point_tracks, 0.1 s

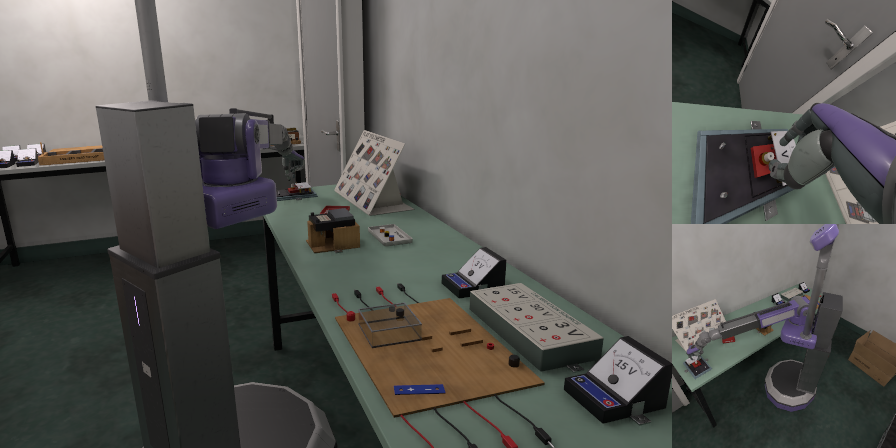R -195 -209 2354, 4 95 31, 43 -29 85, 9, tips 15 27 122, 15 68 123, 7 36 87, -9 31 79, -18 33 70. Base. Camera 606, -4 -95 -31
0: (289.0, 148.2, 2.317)
1: (289.0, 176.1, 2.342)
2: (292.4, 174.7, 2.367)
3: (0.015, 0.027, 0.122)
4: (0.015, 0.068, 0.123)
5: (0.007, 0.036, 0.087)
6: (-0.009, 0.031, 0.079)
7: (-0.018, 0.033, 0.070)
base: (0.000, 0.000, 0.000)

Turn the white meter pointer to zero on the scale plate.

0: (288.9, 148.5, 2.318)
1: (288.6, 176.4, 2.343)
2: (292.6, 175.0, 2.367)
5: (0.007, 0.036, 0.086)
6: (-0.009, 0.032, 0.077)
7: (-0.018, 0.033, 0.071)
